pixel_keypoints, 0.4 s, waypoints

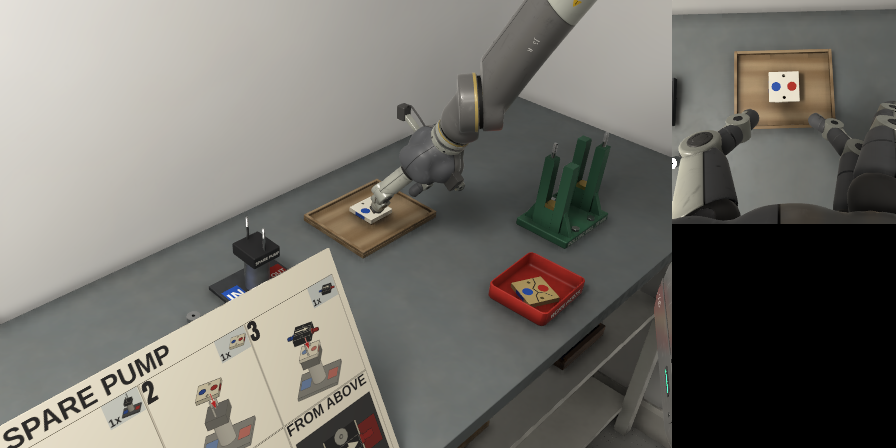R 114 -51 1328, -37 47 80, 77 -32 54, 68, tips 0 -47 176, 30 122 159, 0 45 178, -30 125 157. Base. Camera 803, 3 -82 -57

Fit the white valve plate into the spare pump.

R572387530522448526556422530t500500500i500502498m500500500r500499500 B500500500
